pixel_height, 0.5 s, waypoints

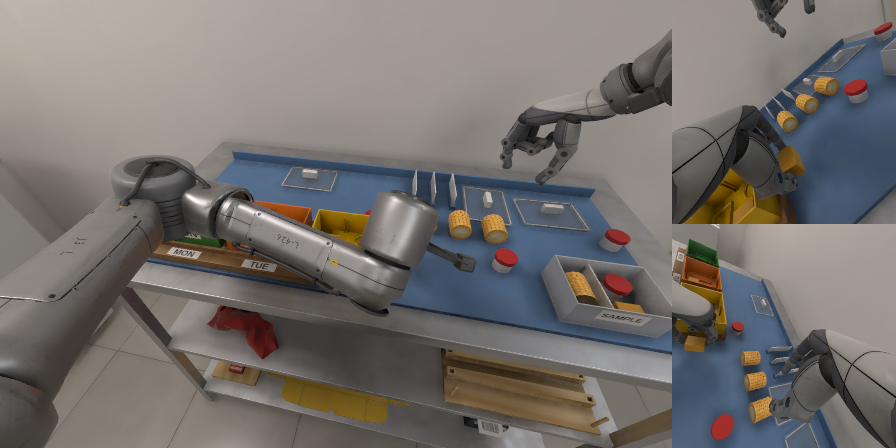R 333 272 445, 0 100 0, -57 0 82, 27, tips 14 21 134, 16 81 135, 7 47 80, -11 43 71. L 143 414 381, 7 98 17, -37 18 -91, 21, tips 14 -23 134, 16 -74 135, 7 -47 70, -11 -45 61. Base. Head 0 42. Camera 487, 0 67 74, 100 0 0

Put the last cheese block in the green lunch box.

R524168215t500499500m500500499r500500499 L383222136499520500485t500492499i502507499m500498498r500500500 B500500500
